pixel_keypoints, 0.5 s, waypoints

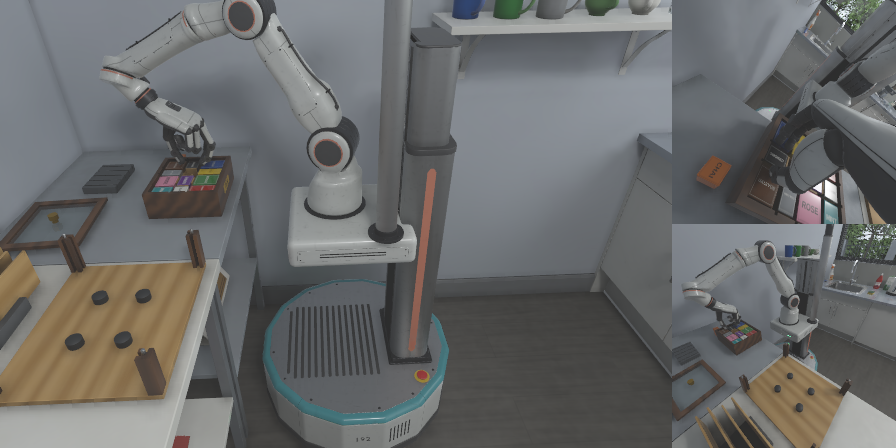R -431 -197 1334, 1 83 56, 100 -3 3, 42, tips 21 35 176, 34 98 178, 9 99 178, -14 57 91, -31 56 81. Base. Camera 1441, -1 -83 -55

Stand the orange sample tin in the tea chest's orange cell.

R340322509336381508360380508t500498500i500500500m500501500r500500503l500499504 B500500500
